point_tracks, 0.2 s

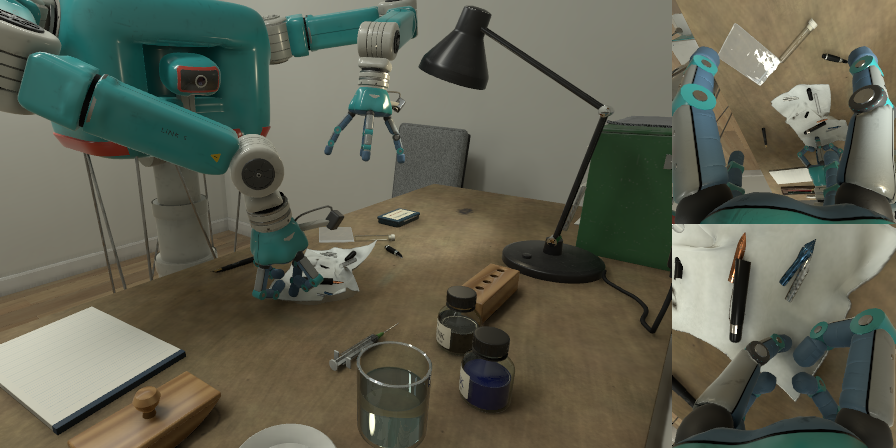R -68 103 668, 18 84 51, -58 50 -64, 5, tips 0 1 123, 19 0 91, 0 19 91, -19 0 91. L 58 -141 861, -11 97 20, 99 11 -1, 126, tips 0 73 123, 73 0 123, 0 -73 123, -73 0 123. Camera 315, -1 -95 -31
0: (272.2, 224.4, 0.607)
1: (296.8, 284.5, 0.676)
2: (286.3, 294.3, 0.660)
3: (0.000, 0.001, 0.123)
4: (0.019, 0.000, 0.091)
5: (0.000, 0.019, 0.091)
6: (-0.019, 0.000, 0.091)
10: (371.4, 90.9, 0.837)
11: (400.0, 156.9, 0.861)
12: (327.7, 148.7, 0.862)
13: (0.000, 0.073, 0.123)
14: (0.073, 0.000, 0.123)
15: (0.000, -0.073, 0.123)
16: (-0.073, 0.000, 0.123)

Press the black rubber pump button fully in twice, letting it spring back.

0: (275.4, 226.2, 0.604)
1: (299.4, 286.2, 0.673)
2: (289.1, 296.4, 0.656)
3: (0.000, 0.000, 0.123)
4: (0.019, 0.000, 0.092)
10: (371.5, 91.0, 0.836)
11: (399.9, 157.0, 0.860)
12: (327.8, 148.8, 0.862)
13: (0.000, 0.072, 0.123)
